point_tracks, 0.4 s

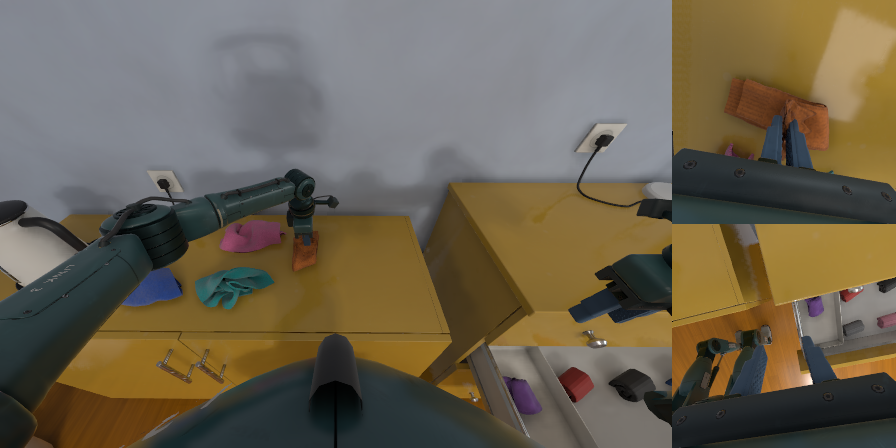R 383 129 324, 0 66 75, 100 0 -1, 45. L -88 49 688, 0 69 73, 6 72 -69, 7. Base. Head 0 43. Camera 797, 0 -73 -68
0: (701.0, 270.5, 0.234)
1: (577.1, 312.1, 0.324)
2: (622.4, 312.4, 0.324)
10: (302.0, 210.5, 0.601)
11: (306.1, 242.4, 0.679)
12: (306.3, 235.7, 0.697)
base: (0.000, 0.000, 0.000)
head: (-0.001, 0.752)

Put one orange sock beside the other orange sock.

0: (700.8, 270.5, 0.234)
1: (577.1, 312.2, 0.324)
2: (622.3, 312.5, 0.324)
10: (302.2, 213.8, 0.626)
11: (305.9, 243.2, 0.707)
12: (306.8, 237.0, 0.723)
head: (0.000, 0.752)
